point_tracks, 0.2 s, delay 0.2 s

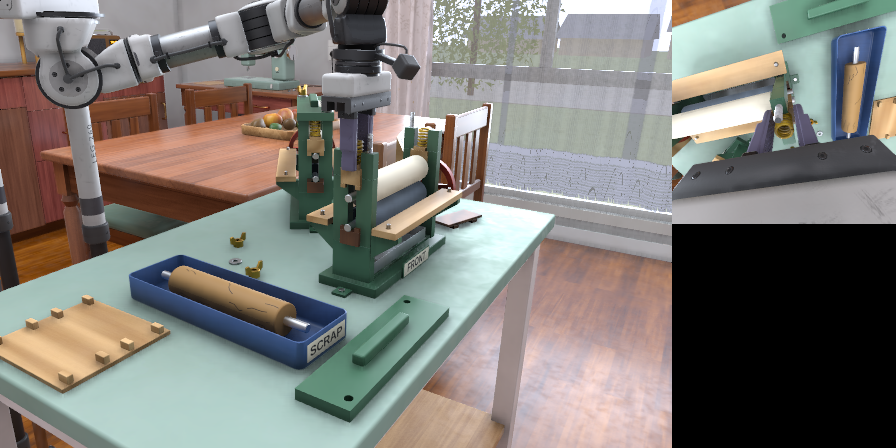R 29 -92 805, -1 95 32, -54 27 -80, 27. Base. Camera 1229, 1 -94 -33
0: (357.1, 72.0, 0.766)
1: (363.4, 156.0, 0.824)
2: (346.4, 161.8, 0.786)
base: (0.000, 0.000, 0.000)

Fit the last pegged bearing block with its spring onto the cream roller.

0: (357.0, 79.3, 0.770)
1: (358.6, 164.1, 0.817)
2: (351.3, 166.7, 0.800)
